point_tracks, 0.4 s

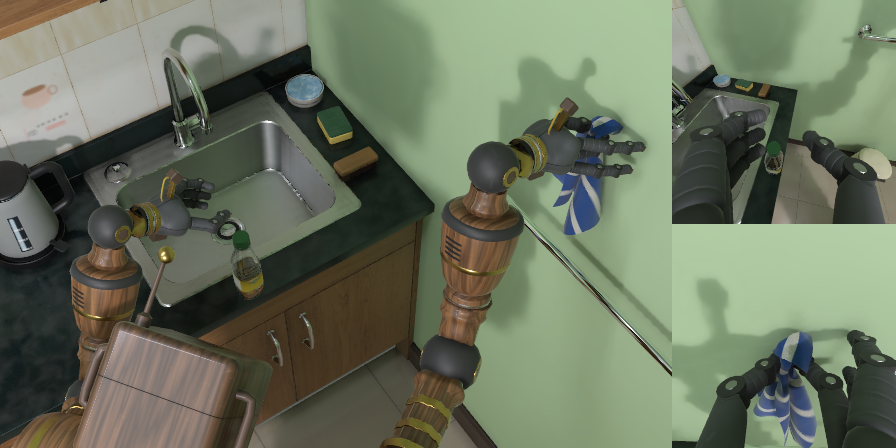R 415 -150 1451, 79 -29 54, 58 63 -51, 0, tips 0 -8 146, 23 78 145, 0 8 149, -23 77 145. L -235 -35 1730, 66 -17 73, 67 58 -46, 42, tips 0 31 145, 23 -29 146, 0 -29 147, -23 -29 147. Camera 1884, -3 -61 -79
0: (543.5, 147.6, 1.386)
1: (588.7, 125.8, 1.456)
2: (597.7, 133.0, 1.446)
3: (0.000, -0.008, 0.146)
4: (0.023, 0.078, 0.145)
5: (0.000, 0.008, 0.149)
6: (-0.023, 0.077, 0.145)
10: (162.0, 214.9, 1.642)
11: (222.0, 214.1, 1.716)
12: (202.4, 195.4, 1.745)
13: (0.000, 0.031, 0.145)
14: (0.023, -0.029, 0.146)
15: (0.000, -0.029, 0.147)
16: (-0.023, -0.029, 0.147)

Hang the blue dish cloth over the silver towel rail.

0: (542.2, 153.8, 1.399)
1: (586.6, 132.6, 1.470)
2: (595.6, 139.8, 1.460)
3: (0.000, 0.022, 0.126)
5: (0.000, -0.037, 0.115)
6: (-0.023, 0.077, 0.146)
10: (162.0, 215.0, 1.642)
11: (222.0, 214.1, 1.716)
12: (202.3, 195.4, 1.745)
15: (0.000, -0.030, 0.146)
16: (-0.023, -0.030, 0.147)
